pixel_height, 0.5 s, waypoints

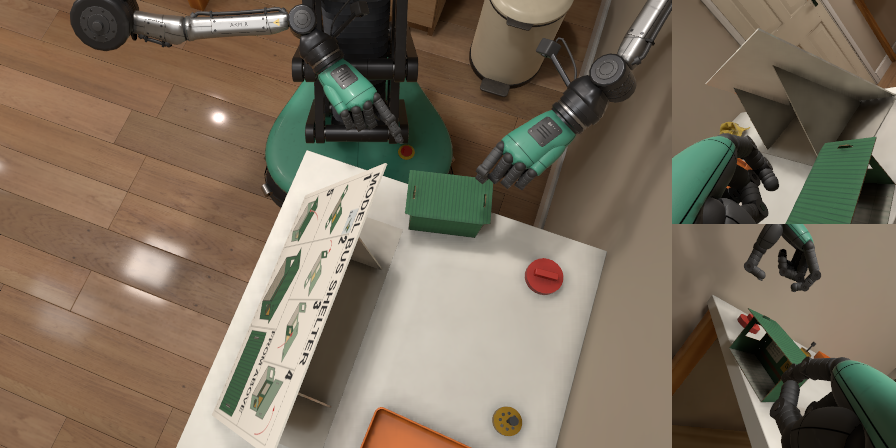R 22 989 515, 26 89 -37, 53 -46 -71, 0, tips 33 78 95, 28 110 122, 5 41 64, -10 38 59, -22 38 54. L 217 912 386, -29 93 -22, 77 37 52, 28, tips 16 -17 106, 16 -76 108, 6 -44 74, -10 -40 66, -21 -39 59. Base. Camera 1049, -4 95 32, 100 5 0

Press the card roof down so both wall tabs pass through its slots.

R373122064t500500500i500500500m500500500r500500500l500500501 L498156159501493500499t499500501i500500500m500500500r500500499l499500500 B500500500
